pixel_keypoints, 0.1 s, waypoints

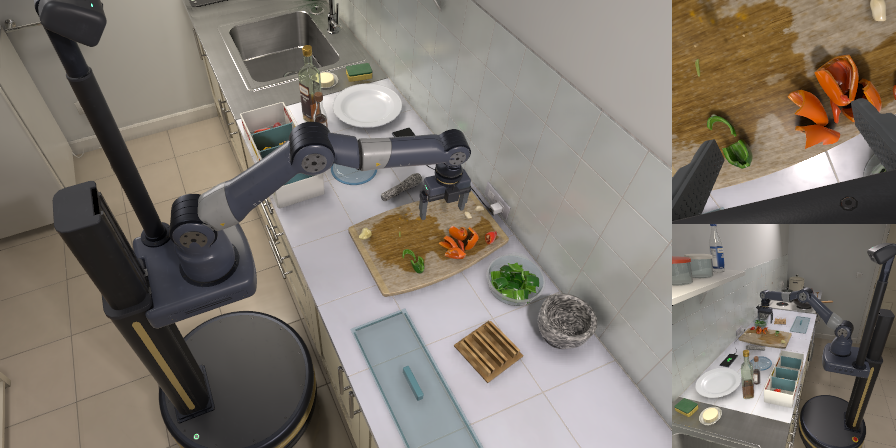R 286 -38 1413, 4 64 77, 96 -23 14, 100. Base. Camera 1226, -4 -64 -77

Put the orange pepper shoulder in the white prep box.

R628445487598489498644492478 B500500500
